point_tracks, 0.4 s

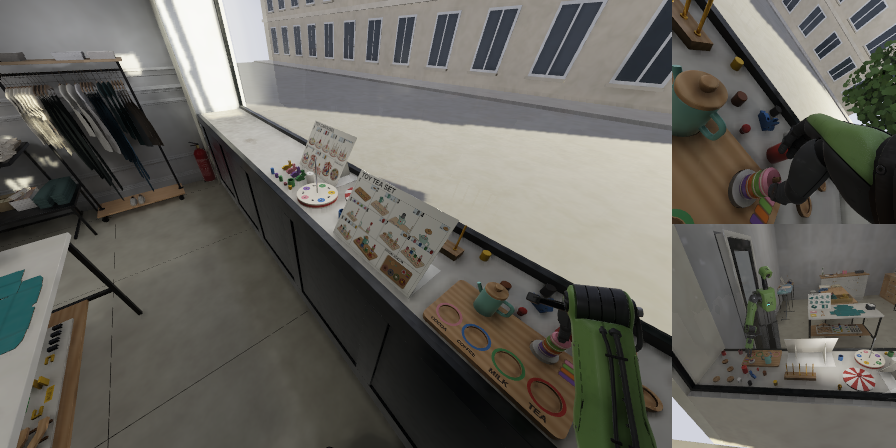R 562 257 550, 21 85 48, 71 -47 53, 45, tips 15 17 124, 24 77 125, 7 77 125, -10 41 65. Base. Camera 672, 0 -77 -63
0: (578.8, 293.2, 0.493)
1: (561.4, 337.4, 0.533)
2: (566.1, 318.4, 0.567)
3: (0.015, 0.017, 0.124)
4: (0.024, 0.077, 0.125)
5: (0.007, 0.077, 0.125)
6: (-0.010, 0.041, 0.065)
base: (0.000, 0.000, 0.000)

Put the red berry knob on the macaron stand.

0: (569.4, 272.5, 0.543)
1: (542.9, 310.3, 0.595)
2: (550.3, 296.2, 0.627)
3: (0.015, 0.016, 0.124)
6: (-0.010, 0.040, 0.065)
